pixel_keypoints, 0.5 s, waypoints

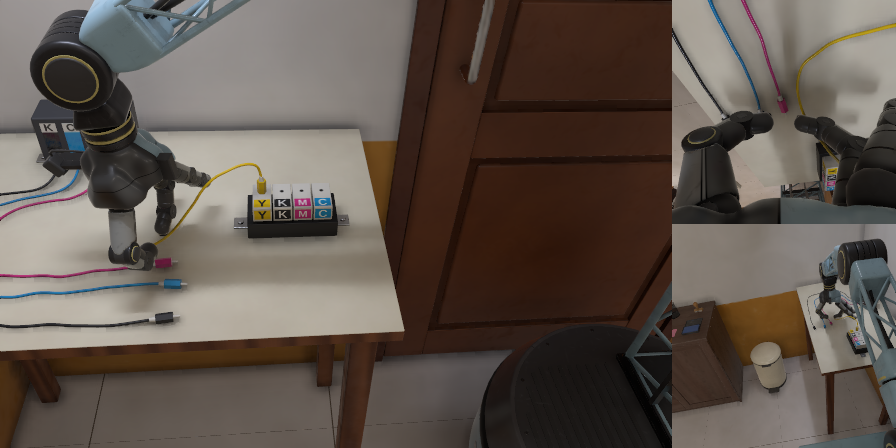R -247 26 825, 9 72 69, 16 -69 71, 25, tips 0 -25 158, 30 125 157, 0 23 160, -30 123 158. Base. Camera 634, 5 -74 -67

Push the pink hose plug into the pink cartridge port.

R298461533319574528332536531t500500500i500500500m500500500r500502498 B500500500
